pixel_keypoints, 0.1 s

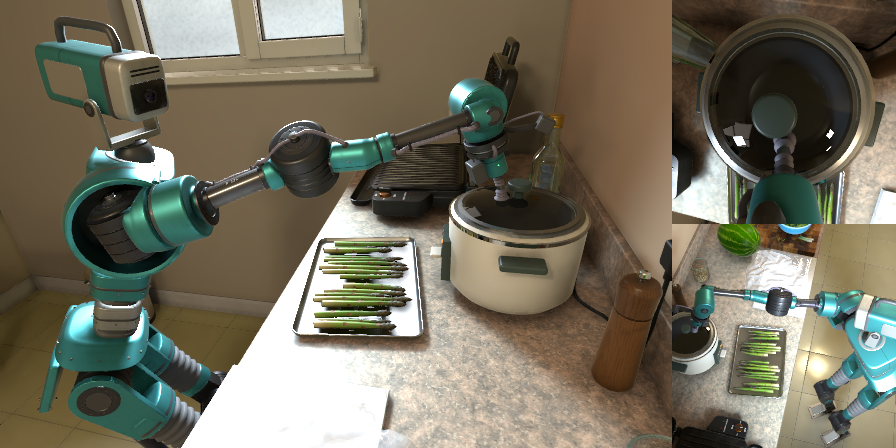R 297 -47 741, 43 78 46, 13 45 -88, 0. Camera 519, -8 -89 -46

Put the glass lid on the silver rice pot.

R649380508665463507670469507
